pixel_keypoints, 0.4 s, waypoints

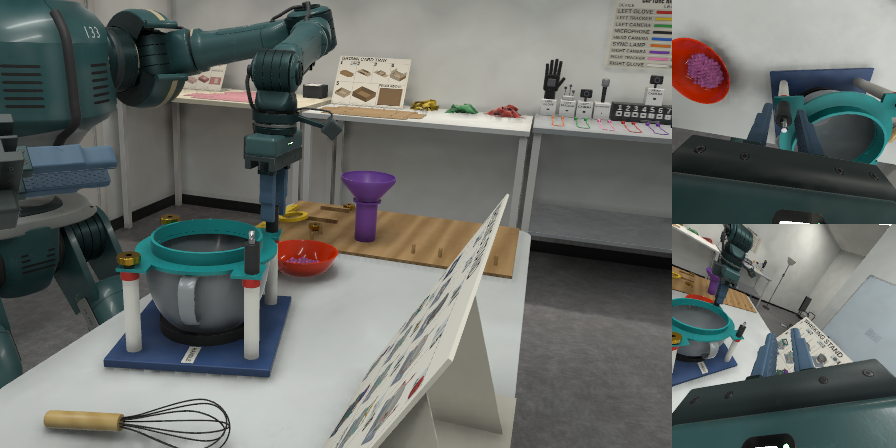R -222 -53 589, 79 -14 60, 47 -49 -73, 20. L -96 -21 975, -5 95 29, -31 26 -92, 31. Base. Camera 439, 4 -96 -29

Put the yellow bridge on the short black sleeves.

R127435502260432500268396499 L440311494430434492445423497 B500500500
